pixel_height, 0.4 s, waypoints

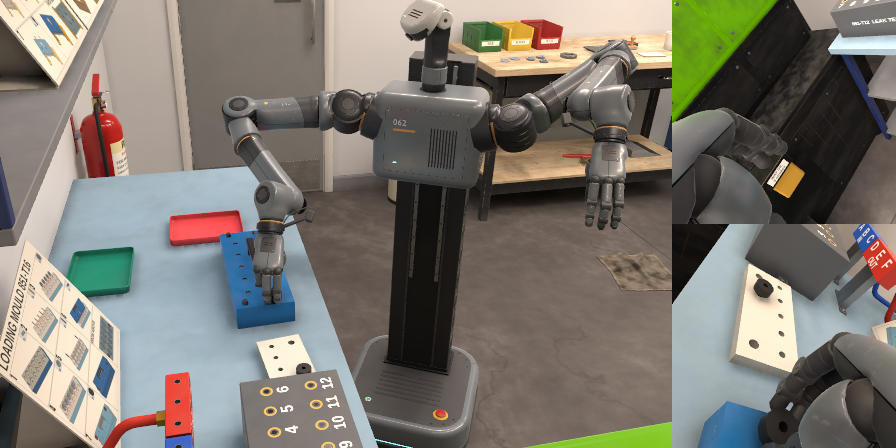R -133 852 1292, 0 100 0, -8 0 -100, 24, tips 17 27 123, 25 68 125, 6 67 125, -13 42 56. L 536 597 1229, 0 100 1, 22 -1 97, 96, tips 17 13 122, 29 -106 123, 6 -107 125, -18 -107 121. Base. Camera 928, 0 46 89, 100 -1 0

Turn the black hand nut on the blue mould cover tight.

R274292076499593500486t501511497i499493499m500494498r500500500 L592208330 B500500500
